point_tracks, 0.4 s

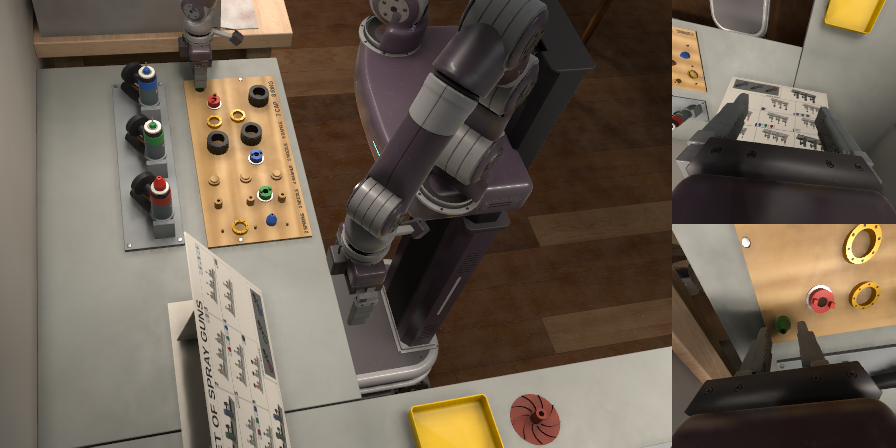R -335 -362 1726, -15 55 82, 22 83 -51, 38. L 21 101 1101, -15 55 82, 22 83 -52, 94. Base. Camera 1315, 15 -55 -82
0: (197.8, 37.5, 1.628)
1: (196.8, 66.6, 1.741)
2: (199.7, 83.6, 1.712)
10: (362.1, 247.1, 1.002)
11: (357.3, 320.2, 1.071)
12: (340.1, 256.4, 1.130)
base: (0.000, 0.000, 0.000)

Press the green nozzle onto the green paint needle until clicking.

0: (198.1, 46.4, 1.652)
1: (197.1, 74.6, 1.765)
2: (199.9, 91.4, 1.735)
10: (361.9, 246.8, 1.002)
11: (357.1, 320.0, 1.071)
12: (339.9, 256.3, 1.130)
